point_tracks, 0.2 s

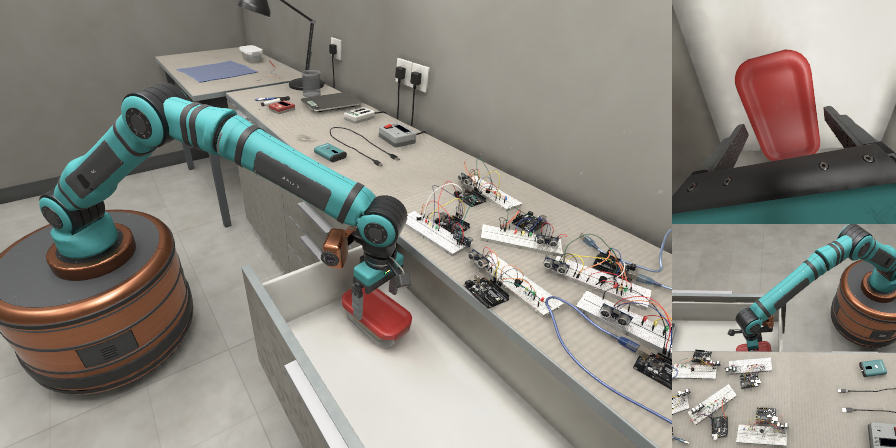R 93 178 909, 0 82 57, -75 38 -54, 106. Camera 756, 0 -82 -57
0: (378.4, 260.2, 0.840)
1: (393.5, 287.1, 0.943)
2: (355.4, 313.5, 0.875)

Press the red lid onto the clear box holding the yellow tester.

0: (371.7, 260.8, 0.823)
1: (383.3, 291.2, 0.916)
2: (356.4, 310.2, 0.871)
